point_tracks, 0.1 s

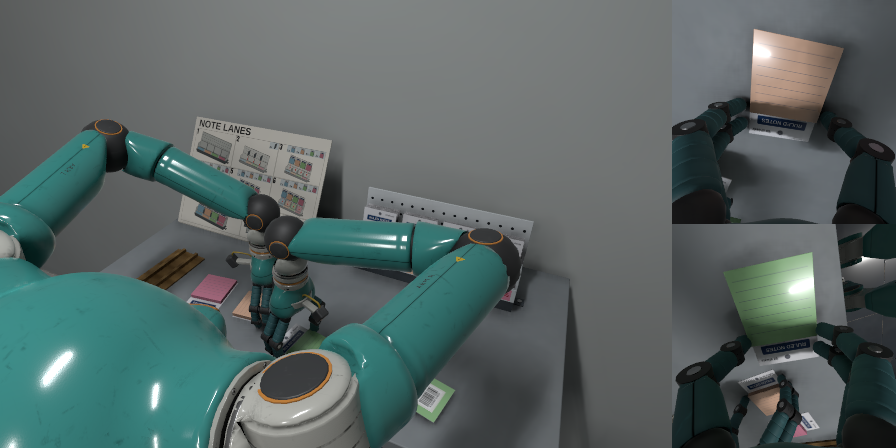R -73 217 847, 2 83 56, -68 42 -60, 69, tips 0 -45 145, 12 42 146, -12 41 146. L -140 178 972, 1 85 53, 20 -52 83, 82, tips 0 50 145, 12 -49 147, -12 -50 146. Base. Camera 690, -1 -84 -54
0: (291.4, 290.7, 0.780)
1: (312.9, 324.9, 0.874)
2: (278.2, 352.5, 0.820)
3: (0.000, -0.045, 0.145)
4: (0.012, 0.042, 0.146)
5: (-0.012, 0.041, 0.146)
10: (265.4, 261.1, 0.909)
11: (277.6, 290.4, 1.015)
12: (262.2, 322.4, 0.930)
13: (0.000, 0.050, 0.145)
14: (0.012, -0.049, 0.147)
15: (-0.012, -0.050, 0.146)
base: (0.000, 0.000, 0.000)

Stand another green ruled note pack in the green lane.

0: (309.1, 273.7, 0.763)
1: (332.5, 305.1, 0.859)
2: (300.6, 327.2, 0.829)
3: (0.000, -0.033, 0.144)
4: (0.012, 0.032, 0.145)
5: (-0.012, 0.031, 0.145)
10: (265.5, 261.4, 0.909)
11: (277.6, 290.7, 1.015)
12: (262.3, 322.7, 0.931)
14: (0.012, -0.048, 0.147)
